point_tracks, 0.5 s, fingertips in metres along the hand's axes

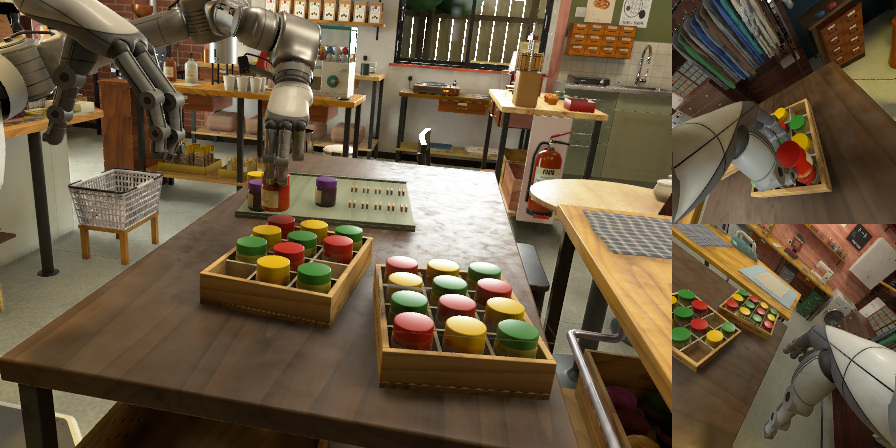R -219 -86 564, -7 95 32, 98 13 -17, 104, tips 9 -10 133, 25 112 135, 6 113 135, -11 113 131. L -94 -80 924, -7 95 32, -4 -32 95, 37, tips 14 -23 134, 26 -77 136, 7 -75 135, -11 -47 60. Base. Camera 365, 6 -95 -32
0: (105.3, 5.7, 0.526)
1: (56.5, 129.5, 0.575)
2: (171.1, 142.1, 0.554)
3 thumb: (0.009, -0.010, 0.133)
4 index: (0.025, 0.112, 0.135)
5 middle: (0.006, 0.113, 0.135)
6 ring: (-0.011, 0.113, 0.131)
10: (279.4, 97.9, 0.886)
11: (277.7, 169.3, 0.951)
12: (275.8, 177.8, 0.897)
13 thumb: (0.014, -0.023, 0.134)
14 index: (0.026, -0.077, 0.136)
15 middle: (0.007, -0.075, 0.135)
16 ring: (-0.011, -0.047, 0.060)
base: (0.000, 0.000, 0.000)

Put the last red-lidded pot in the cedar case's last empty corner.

0: (104.7, 5.6, 0.526)
1: (56.1, 129.5, 0.574)
2: (170.7, 142.0, 0.553)
10: (255.4, 104.6, 0.791)
11: (260.7, 185.4, 0.847)
12: (247.2, 191.9, 0.810)
13 thumb: (0.013, -0.040, 0.130)
14 index: (0.024, -0.066, 0.133)
15 middle: (0.007, -0.069, 0.133)
16 ring: (-0.011, -0.046, 0.061)
